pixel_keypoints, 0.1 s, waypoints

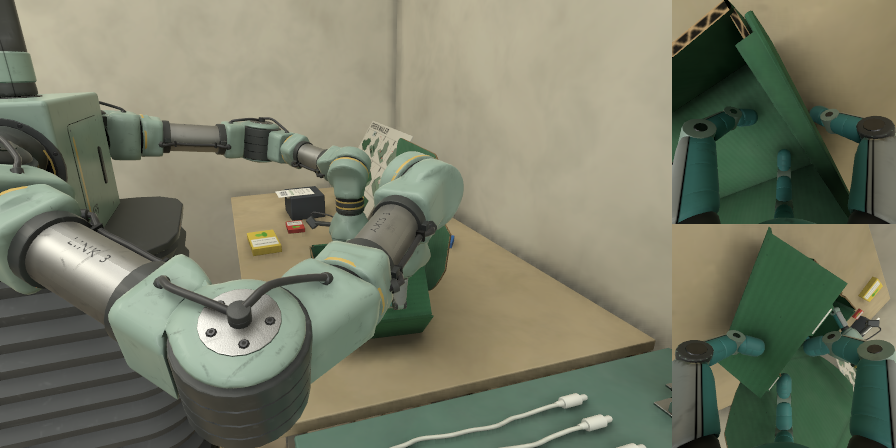R 79 83 687, -8 51 86, -14 -85 50, 47, tips 0 -32 132, 27 16 132, -27 16 132. L 34 112 937, 3 93 36, -17 -35 92, 65, tips 0 41 143, 32 -23 143, -36 -20 144. Base. Camera 441, -3 -94 -34

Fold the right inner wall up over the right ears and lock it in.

R554503566545581560538532554t500501500i500500500m500500500 L513505503509565508518595502t500498499i502501501m496498502 B500500500
